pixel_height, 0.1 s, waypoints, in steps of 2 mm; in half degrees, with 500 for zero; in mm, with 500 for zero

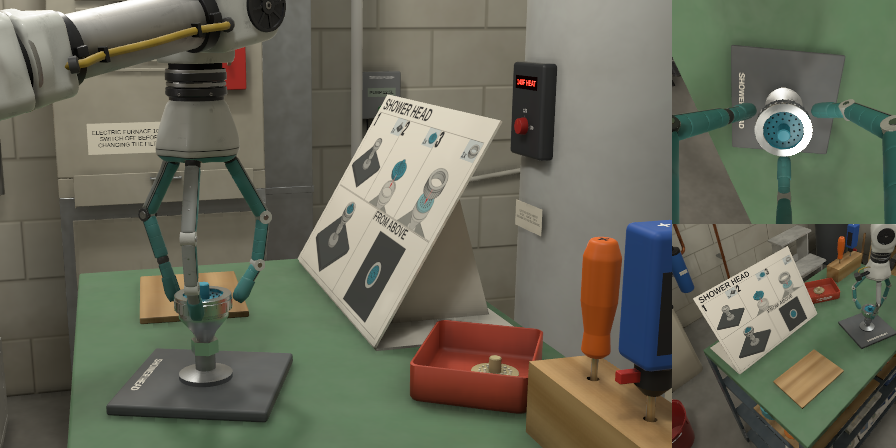R -137 272 882, 0 100 0, 85 0 -52, 65, tips 0 -39 199, 34 19 199, -34 20 200. Camera 1212, 0 22 98, 100 0 0

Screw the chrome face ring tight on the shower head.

R203295470500407500495t500503500i497499500m503498500
